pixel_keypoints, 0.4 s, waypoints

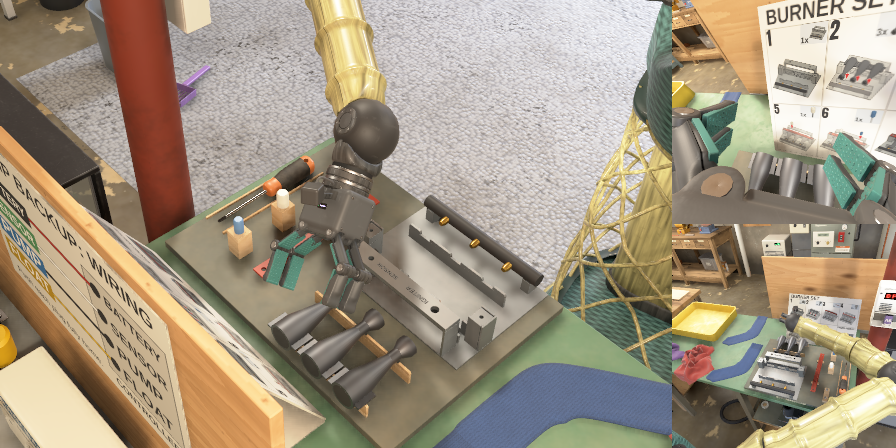R -39 95 1190, -34 94 -6, -64 -19 74, 112. Camera 1108, 1 -70 -72

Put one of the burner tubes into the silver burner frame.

R563554466562713522494626498
